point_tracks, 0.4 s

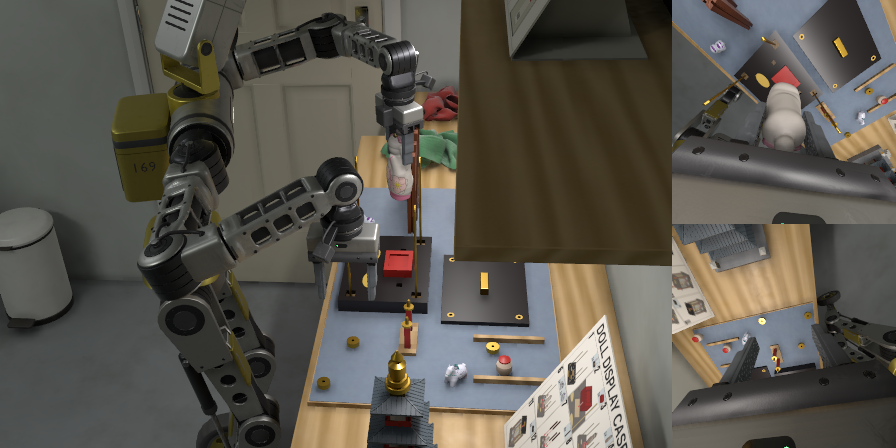R 18 111 1464, 6 84 54, -99 -2 14, 71. L 132 -146 1826, 6 84 54, 47 45 -76, 47. Base. Camera 1186, -6 -84 -54
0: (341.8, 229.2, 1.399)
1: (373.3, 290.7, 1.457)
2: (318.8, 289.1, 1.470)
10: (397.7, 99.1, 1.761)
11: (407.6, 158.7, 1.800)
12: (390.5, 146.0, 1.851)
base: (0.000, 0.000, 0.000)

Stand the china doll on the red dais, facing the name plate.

10: (395.5, 133.7, 1.787)
11: (400.4, 192.1, 1.827)
12: (393.3, 177.8, 1.878)
